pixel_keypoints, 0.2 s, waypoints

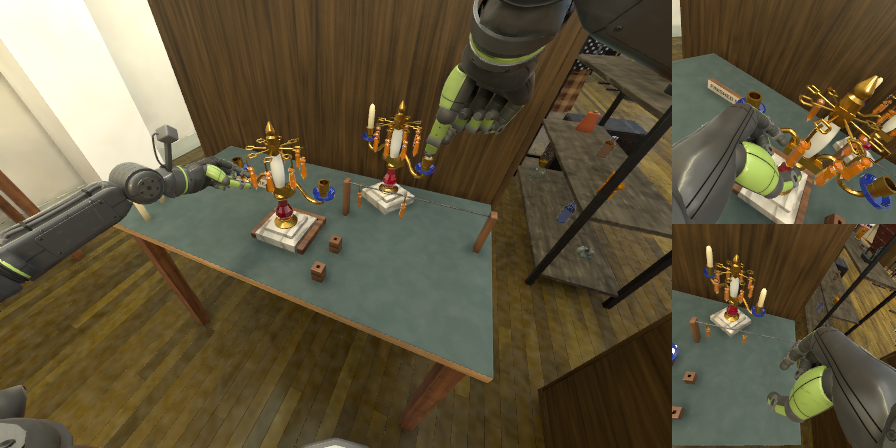R 144 -114 350, -19 60 78, 67 -50 55, 19, tips 15 23 124, 15 71 126, 6 43 74, -10 40 66, -22 39 59. L -221 -110 632, 82 21 53, 31 63 -72, 20, tips 15 -22 124, 15 -71 126, 6 -43 73, -10 -40 65, -21 -39 59. Base. Head 12 42. Camera 571, 0 -74 -67

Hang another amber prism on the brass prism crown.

R663222496597381501608369494t500500500i500500500m500500500r500500499l501500499 L330376394390422420390412415t500500500i500499500m501500500r500500501l500500501 B500499500
